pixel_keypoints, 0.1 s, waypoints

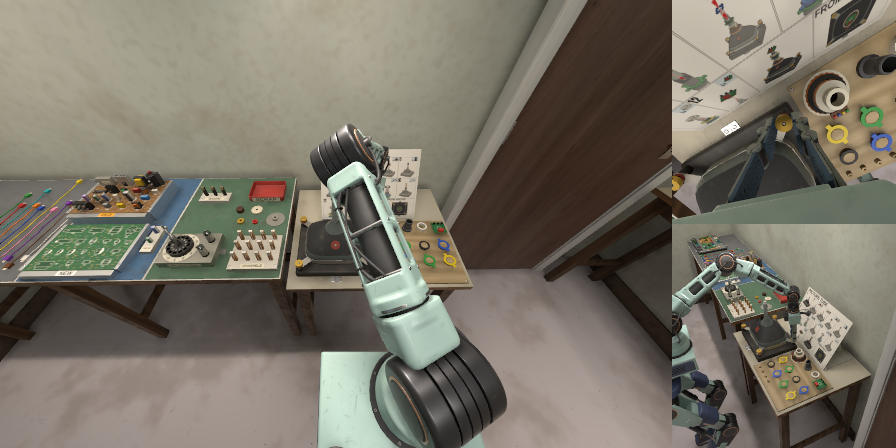R 126 -34 922, 0 66 75, 97 20 -17, 27. Base. Camera 752, 0 -66 -75

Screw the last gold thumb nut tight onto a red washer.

R533454502525486500534488503 B499500500
